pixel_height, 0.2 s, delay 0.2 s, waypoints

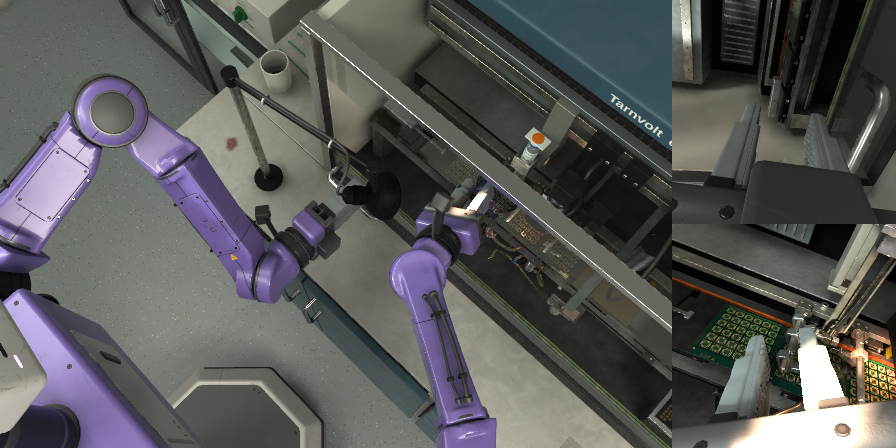R 176 1018 411, 53 33 78, 82 -42 -38, 26. L -26 1025 411, 70 14 70, -10 99 -10, 38. Camera 1173, -5 94 33, 100 6 0

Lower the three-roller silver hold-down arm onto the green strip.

R477189154500500500494 L354194148
